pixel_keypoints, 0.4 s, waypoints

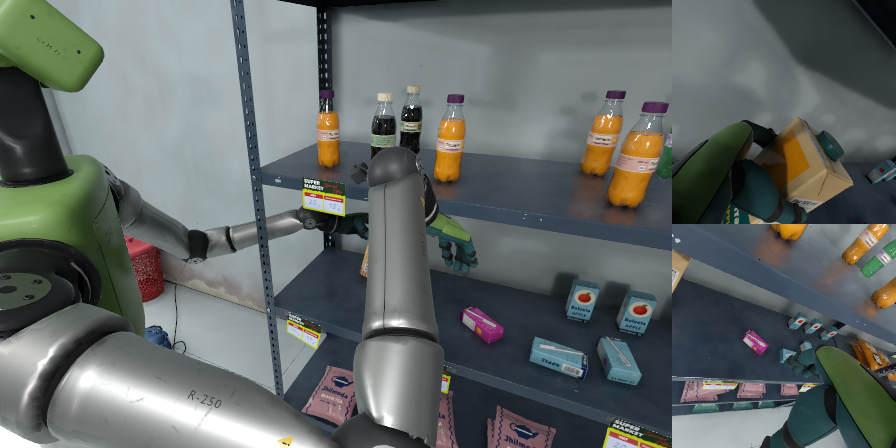R 158 81 627, 1 90 43, 83 -25 50, 96, tips 15 -12 123, 21 106 124, 4 106 125, -13 107 122, -28 104 102. L 137 34 1068, 81 54 -22, -47 38 -80, 70, tips 12 -5 126, 23 -92 127, 5 -88 125, -10 -43 55, -22 -42 51. Camera 634, -1 -90 -43

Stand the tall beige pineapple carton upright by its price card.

R599473499 L512481498541523503550507492t508477500i499508501m501517497r500500500l500500500
